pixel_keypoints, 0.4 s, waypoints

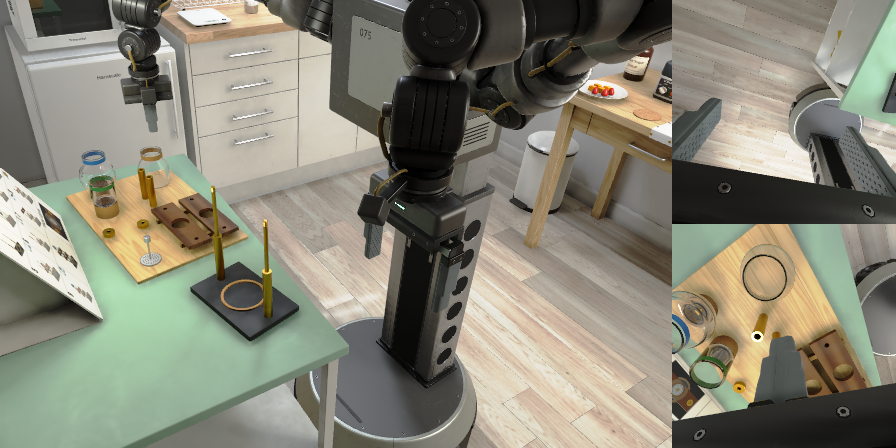R -454 -242 1410, -4 82 57, 93 -18 32, 0. L 84 60 694, -5 82 57, -61 -48 64, 110. Base. Camera 820, 5 -82 -57

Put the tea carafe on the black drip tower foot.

R307305544299373537327368548 L580446500 B500500500
